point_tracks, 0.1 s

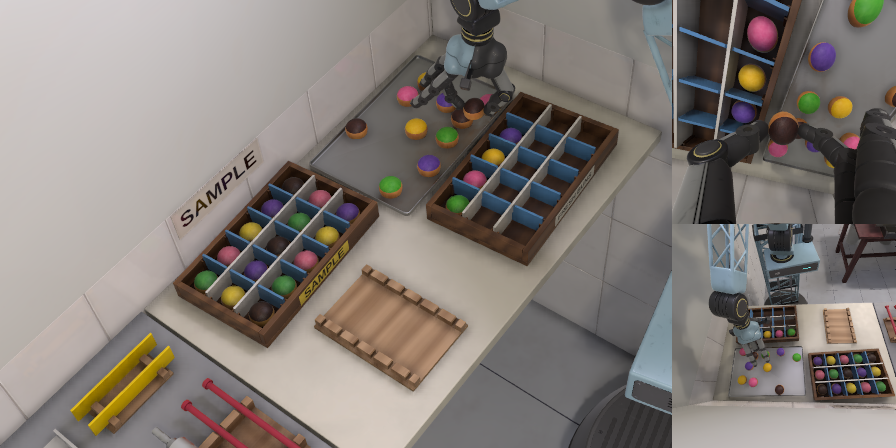R 275 -241 1966, 8 61 79, -93 -23 27, 38, tips 0 -32 176, 30 111 168, 0 29 178, -30 110 168. Base. Camera 1508, -13 -63 -77
0: (475.1, 57.4, 1.872)
1: (487.2, 105.2, 1.958)
2: (458.8, 99.4, 1.974)
3: (0.000, -0.032, 0.176)
4: (0.030, 0.111, 0.168)
5: (0.000, 0.029, 0.178)
6: (-0.030, 0.110, 0.168)
base: (0.000, 0.000, 0.000)

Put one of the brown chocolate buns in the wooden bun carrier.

0: (486.6, 52.8, 1.876)
1: (495.1, 99.4, 1.965)
2: (473.1, 97.7, 1.973)
3: (0.000, -0.031, 0.175)
4: (0.030, 0.116, 0.164)
5: (0.000, 0.025, 0.177)
6: (-0.030, 0.111, 0.167)
